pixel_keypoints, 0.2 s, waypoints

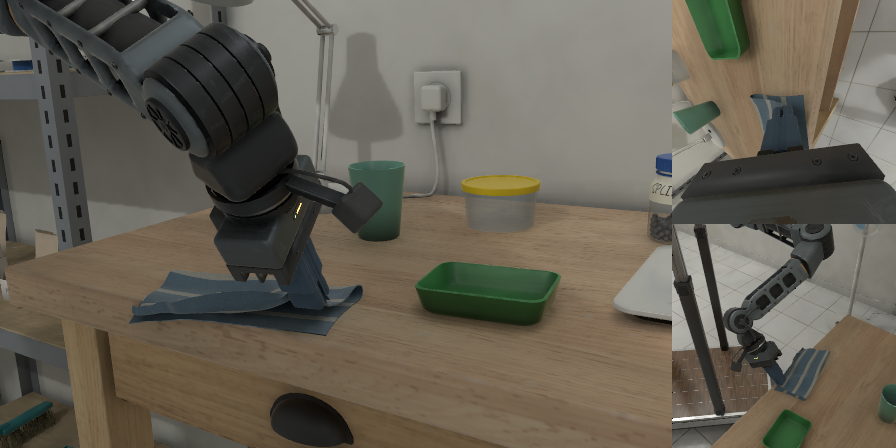R -25 59 629, 26 66 71, -29 75 -60, 2. Camera 1042, -5 -97 -24

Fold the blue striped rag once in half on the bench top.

R427460501474586499469610503
